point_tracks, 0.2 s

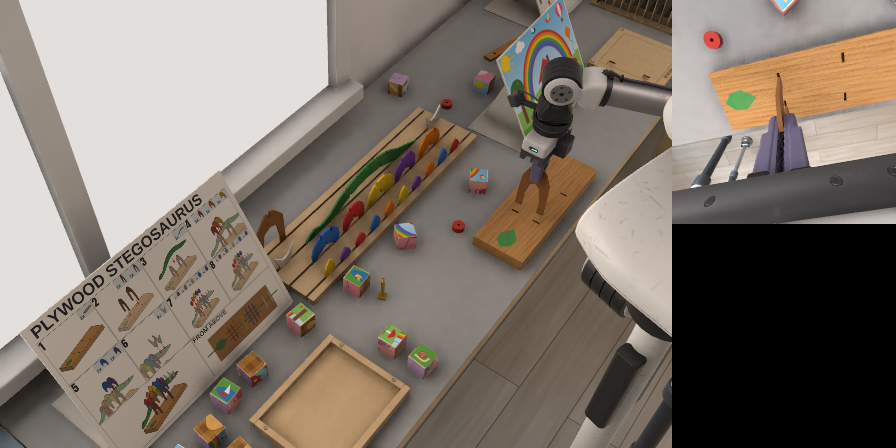R 387 -95 1519, 1 66 75, 62 -59 52, 4. Base. Camera 1232, -1 -66 -75
0: (549.0, 126.3, 1.429)
1: (533.6, 177.0, 1.512)
2: (539.6, 170.1, 1.525)
base: (0.000, 0.000, 0.000)

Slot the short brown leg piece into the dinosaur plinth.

0: (548.0, 128.0, 1.434)
1: (533.2, 177.9, 1.518)
2: (538.3, 172.1, 1.529)
